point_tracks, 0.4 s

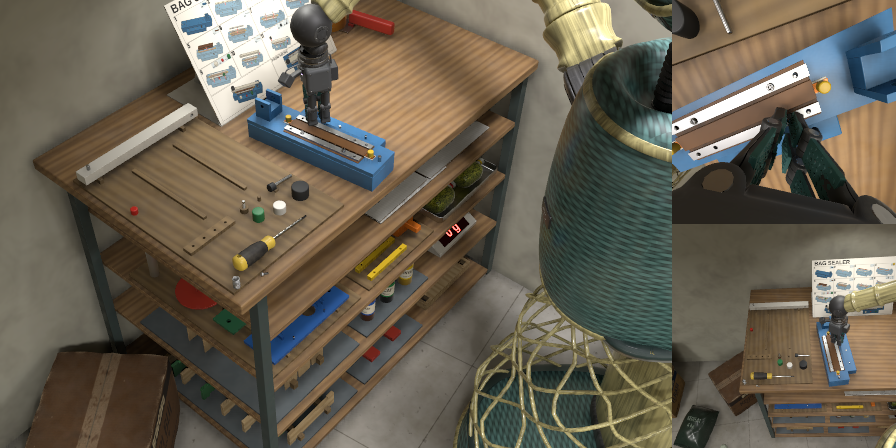R -41 -245 1951, 4 70 71, -28 -67 68, 7. Base. Camera 1276, 0 -71 -70
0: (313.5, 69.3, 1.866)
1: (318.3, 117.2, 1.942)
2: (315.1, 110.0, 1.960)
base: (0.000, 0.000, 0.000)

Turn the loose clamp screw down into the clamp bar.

0: (313.5, 69.5, 1.866)
1: (317.4, 116.7, 1.944)
2: (316.2, 111.3, 1.958)
